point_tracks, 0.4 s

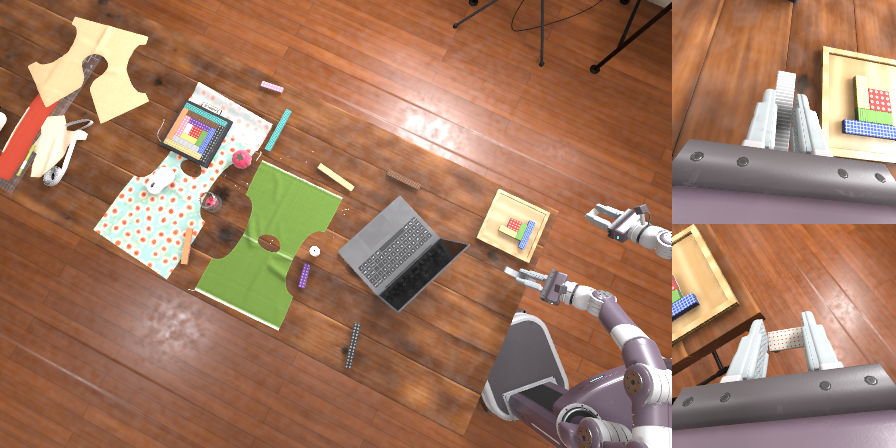R 865 -37 1307, -46 -44 77, 76 -64 9, 38. L 606 171 1273, -70 -27 66, 46 -88 13, 20. Base. Camera 2226, -1 -15 -99
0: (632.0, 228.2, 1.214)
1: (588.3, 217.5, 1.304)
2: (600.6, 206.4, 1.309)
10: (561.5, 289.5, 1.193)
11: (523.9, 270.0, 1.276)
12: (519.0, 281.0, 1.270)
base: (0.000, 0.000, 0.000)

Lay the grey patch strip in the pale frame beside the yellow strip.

0: (628.7, 226.5, 1.213)
1: (586.0, 215.4, 1.304)
2: (596.1, 206.0, 1.308)
10: (560.0, 285.5, 1.198)
11: (521.5, 269.0, 1.278)
12: (519.0, 274.5, 1.276)
